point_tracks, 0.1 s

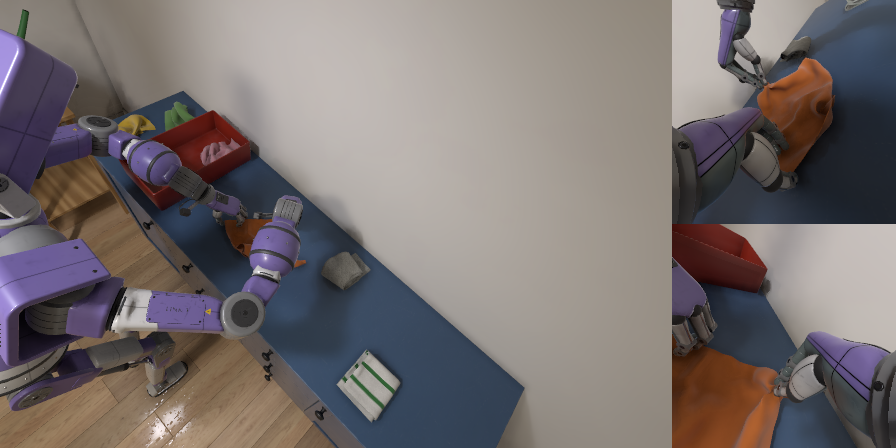R -167 -14 1096, -16 53 83, 7 -83 55, 0, tips 16 38 125, 21 49 125, 4 47 126, -13 47 122. L -356 -4 1115, -16 53 83, -98 -1 -18, 36, tips 15 -21 124, 21 -72 125, 4 -72 125, -12 -73 122. Base. Camera 1000, 16 -53 -83
0: (286.1, 197.2, 0.996)
1: (284.2, 221.2, 1.090)
2: (285.2, 216.2, 1.101)
3: (0.016, 0.038, 0.125)
4: (0.021, 0.049, 0.125)
5: (0.004, 0.047, 0.126)
6: (-0.013, 0.047, 0.122)
10: (225.3, 201.1, 1.015)
11: (220.9, 221.8, 1.110)
12: (238.1, 221.9, 1.120)
13: (0.015, -0.021, 0.124)
14: (0.021, -0.072, 0.125)
15: (0.004, -0.072, 0.125)
16: (-0.012, -0.073, 0.122)
base: (0.000, 0.000, 0.000)

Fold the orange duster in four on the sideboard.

0: (286.1, 197.1, 0.996)
1: (284.2, 221.2, 1.090)
2: (285.1, 216.2, 1.101)
3: (0.020, 0.075, 0.106)
4: (0.018, 0.027, 0.114)
5: (0.005, 0.037, 0.119)
10: (225.4, 201.4, 1.017)
11: (222.0, 222.0, 1.112)
12: (236.8, 222.1, 1.121)
13: (0.015, -0.026, 0.124)
14: (0.021, -0.067, 0.125)
15: (0.004, -0.068, 0.125)
16: (-0.012, -0.068, 0.122)
